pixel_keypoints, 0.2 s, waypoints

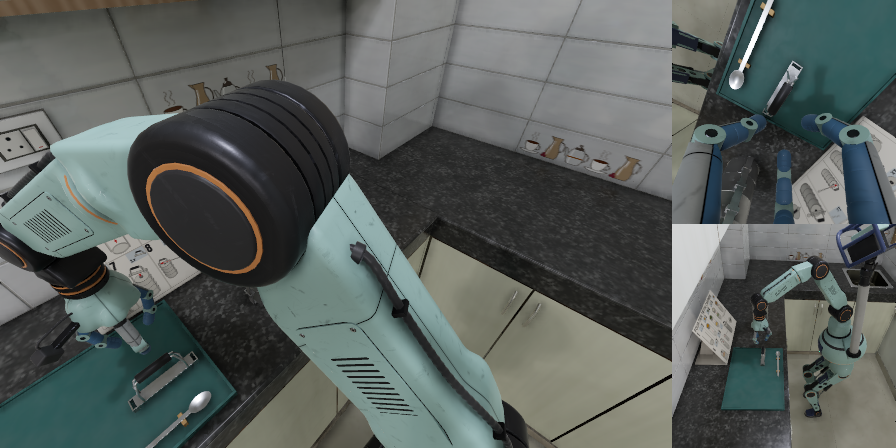R -352 195 522, 1 75 67, -76 -43 49, 47, tips 0 -32 147, 27 16 147, -28 16 147. Base. Camera 656, 0 -75 -66

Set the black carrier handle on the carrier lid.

R269636545310706541296672536i500500500m500500499 B500500500
